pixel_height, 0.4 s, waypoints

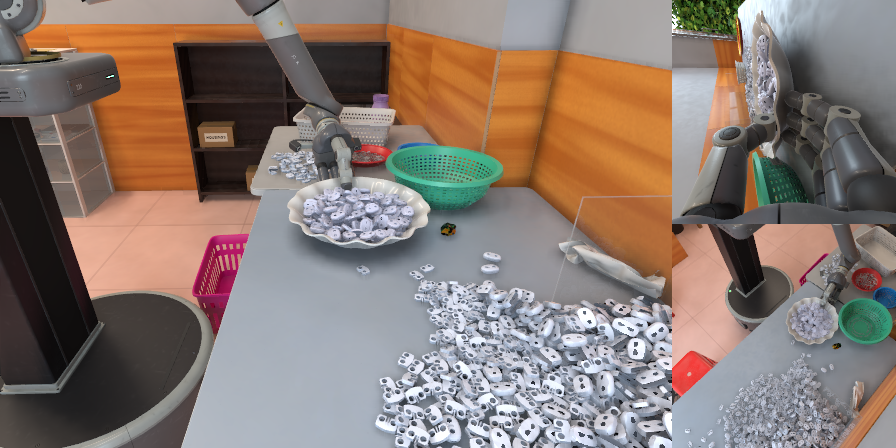R 19 337 821, 19 38 -91, -8 93 37, 0, tips 0 -11 176, 30 10 178, 0 12 177, -30 8 178. Camera 382, 0 46 89, 100 0 0

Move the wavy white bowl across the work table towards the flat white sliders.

R343182056483500496501t500527485i500484493m500489496r500483493
